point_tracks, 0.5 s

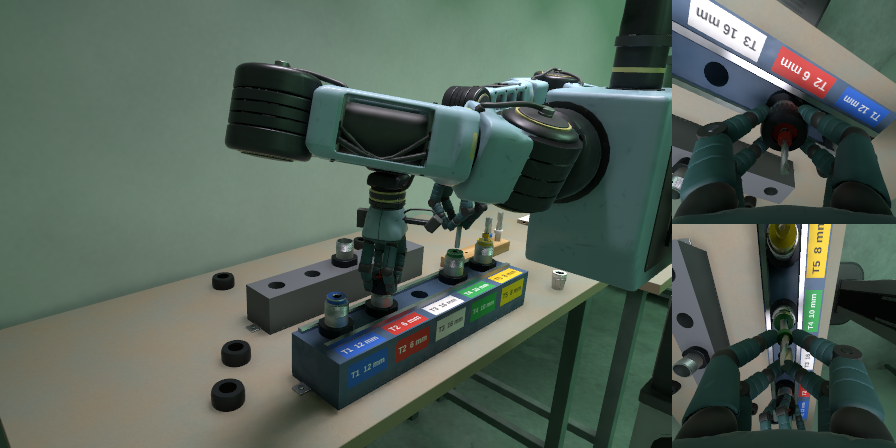R 228 -3 958, -2 95 30, 66 24 -71, 11, tips 18 -12 130, 19 15 130, -19 6 128, -19 -5 128. L 81 96 854, -2 95 31, -36 28 -89, 27, tips 20 21 129, 19 -22 130, -19 -21 130, -19 22 130. Base. Camera 490, 2 -95 -31
0: (459.6, 159.8, 0.921)
1: (446.9, 219.6, 0.969)
2: (460.1, 223.4, 0.947)
3: (0.018, -0.012, 0.130)
4: (0.019, 0.015, 0.130)
5: (-0.019, 0.006, 0.128)
6: (-0.019, -0.005, 0.128)
10: (385.4, 212.3, 0.817)
11: (378.0, 284.5, 0.833)
12: (385.5, 274.0, 0.875)
13: (0.020, 0.021, 0.129)
14: (0.019, -0.022, 0.130)
15: (-0.019, -0.021, 0.130)
16: (-0.019, 0.022, 0.130)
base: (0.000, 0.000, 0.000)

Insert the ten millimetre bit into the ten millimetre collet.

0: (458.4, 162.6, 0.920)
1: (448.0, 223.0, 0.963)
2: (456.6, 225.5, 0.949)
3: (0.018, 0.002, 0.123)
4: (0.019, -0.008, 0.119)
5: (-0.019, -0.009, 0.119)
6: (-0.019, 0.010, 0.120)
10: (386.0, 211.7, 0.815)
11: (379.6, 285.5, 0.826)
12: (384.8, 272.3, 0.879)
13: (0.020, 0.028, 0.129)
14: (0.019, -0.029, 0.130)
15: (-0.019, -0.028, 0.130)
16: (-0.019, 0.029, 0.130)
